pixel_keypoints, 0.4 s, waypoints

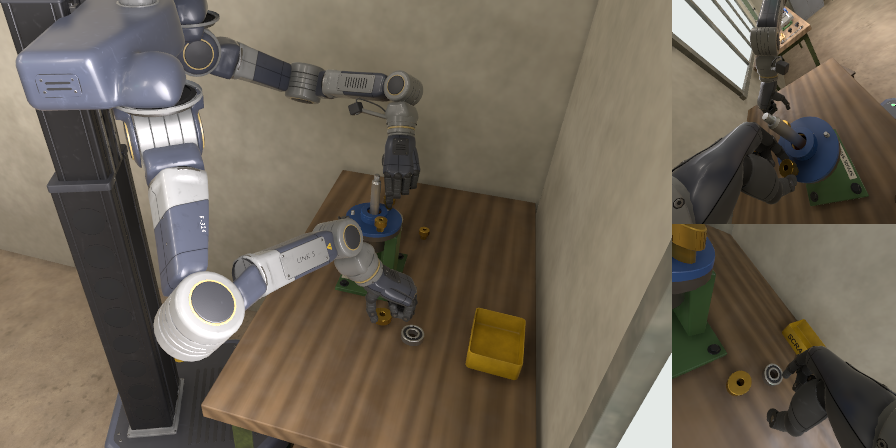R 109 181 1041, -2 82 58, 99 -5 11, 32, tips 15 14 124, 15 79 125, 6 43 74, -10 40 66, -21 39 59. L 119 -58 1170, -3 81 59, 6 -59 81, 9, tips 15 -29 124, 16 -63 125, 6 -43 72, -10 -40 64, -21 -39 58. Base. Camera 821, 2 -81 -58

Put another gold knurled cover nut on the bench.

R559564500541636500566634500t500500500m500500500r500500500l500500499 L557387501549456495555462505t501485496i502513496m500500495r500500496l501499496 B500500500
